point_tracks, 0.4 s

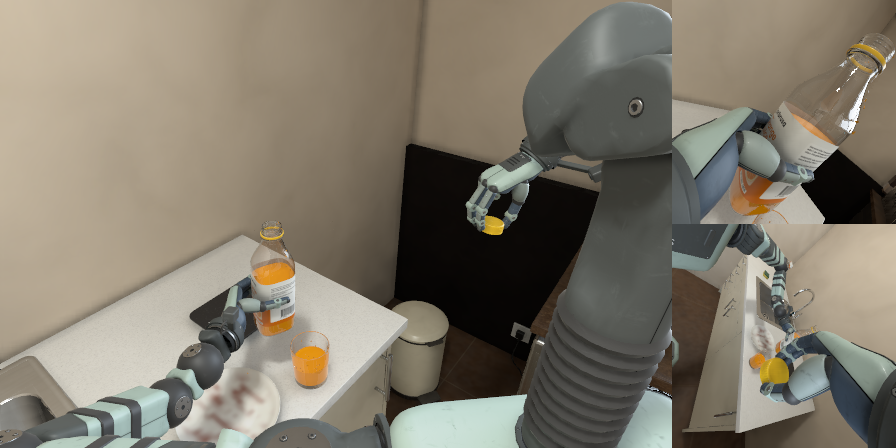R 255 -3 732, -13 86 49, -96 1 -28, 34, tips 14 15 105, 19 61 105, 6 62 106, -8 36 47. L -117 122 841, 83 -23 51, 55 49 -67, 59, tips 13 -2 105, 17 -74 106, 3 -74 105, -11 -75 103. Camera 764, 0 -86 -51
0: (515.0, 152.4, 0.672)
1: (504.8, 221.0, 0.739)
2: (476.2, 221.3, 0.724)
3: (0.014, 0.015, 0.105)
4: (0.019, 0.061, 0.105)
5: (0.006, 0.062, 0.106)
6: (-0.008, 0.036, 0.047)
10: (211.1, 308.7, 0.780)
11: (282.9, 300.4, 0.814)
12: (263.5, 275.6, 0.868)
13: (0.013, -0.002, 0.105)
14: (0.017, -0.074, 0.106)
15: (0.003, -0.074, 0.105)
16: (-0.011, -0.075, 0.103)

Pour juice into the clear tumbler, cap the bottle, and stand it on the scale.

0: (512.9, 153.2, 0.666)
1: (499.0, 221.1, 0.734)
2: (482.9, 225.5, 0.714)
3: (0.014, 0.028, 0.102)
4: (0.019, 0.054, 0.103)
5: (0.006, 0.056, 0.104)
10: (240.4, 304.3, 0.801)
11: (309.9, 304.1, 0.807)
12: (301.4, 281.9, 0.859)
13: (0.017, -0.046, 0.095)
14: (0.017, -0.051, 0.103)
15: (0.004, -0.059, 0.102)
16: (-0.011, -0.069, 0.103)
